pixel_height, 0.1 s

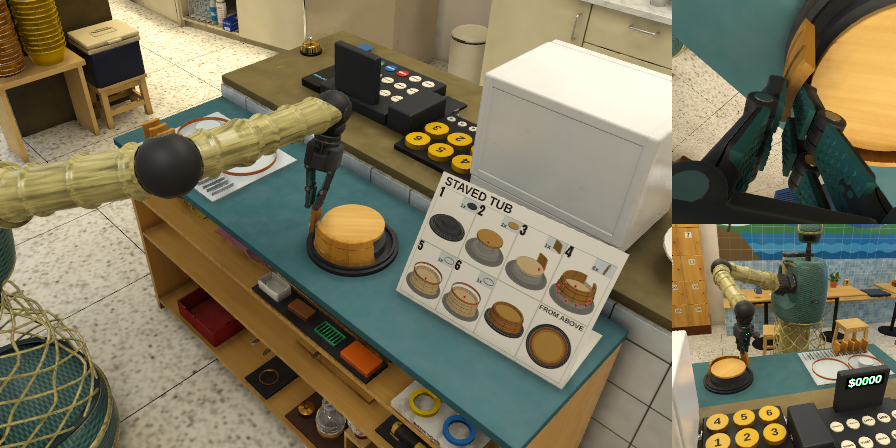R -54 920 1250, -20 95 -26, 95 12 -29, 10. Camera 1052, 0 62 78, 100 0 0

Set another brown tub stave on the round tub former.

R317206113500499500491
